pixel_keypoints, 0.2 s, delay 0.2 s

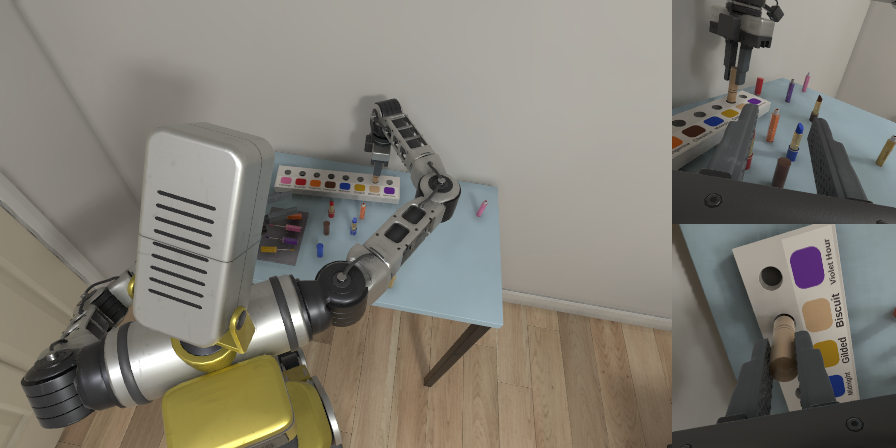R 120 -161 1204, -3 55 84, -14 83 -54, 18. L -116 -52 1046, 94 -26 20, 33 79 -51, 40. Base. Camera 999, 3 -55 -84

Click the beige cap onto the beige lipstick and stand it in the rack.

R544376509540415504540423512 L406486500 B500500500
